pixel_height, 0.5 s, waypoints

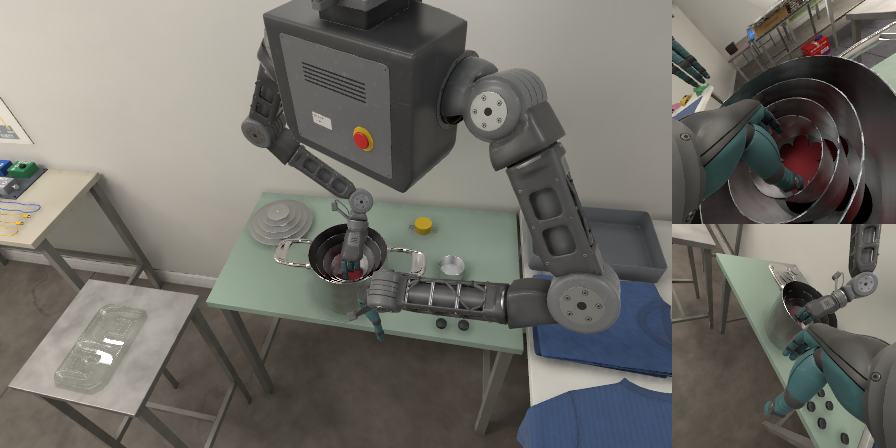R -13 956 593, 6 99 -16, -31 17 93, 79, tips 15 0 124, 21 93 125, 4 94 126, -12 94 122. L -76 1082 870, -6 100 0, 23 1 97, 52, tips 16 -2 125, 14 -94 125, 6 -44 68, -10 -41 61. Base. Camera 1171, -8 71 70, 99 11 0

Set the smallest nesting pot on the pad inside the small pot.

R372321214500500500499t500500500i500500500m500500500r500500500 L348256142500499500501t499501500i500500500m500500502r500500501
